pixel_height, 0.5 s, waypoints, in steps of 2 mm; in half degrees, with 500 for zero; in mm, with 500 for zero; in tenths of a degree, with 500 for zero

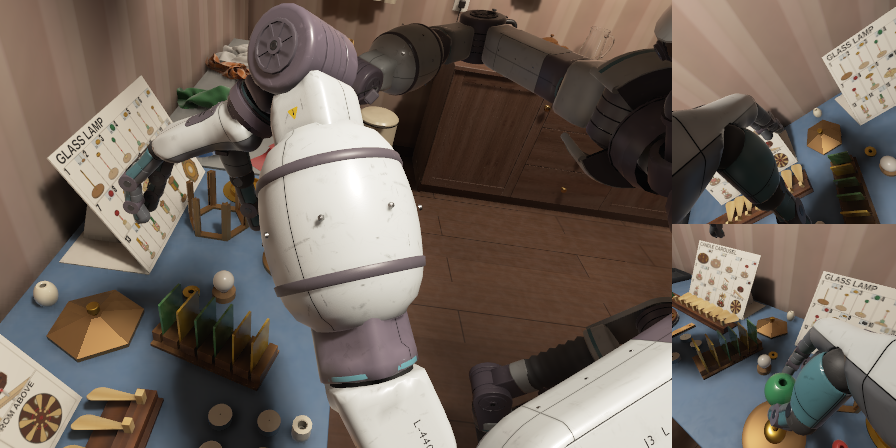R 0 520 782, 8 90 -42, -97 -2 -22, 28, tips 21 25 153, 22 90 154, 9 56 79. L -126 369 469, 0 100 0, 100 0 -6, 119, tips 22 14 152, 30 -130 154, 6 -130 154. Base. Camera 1481, 8 61 79, 99 -14 0

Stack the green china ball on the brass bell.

R296223430500500500484t503527493i504473493m500500500 L201211556 B500500500
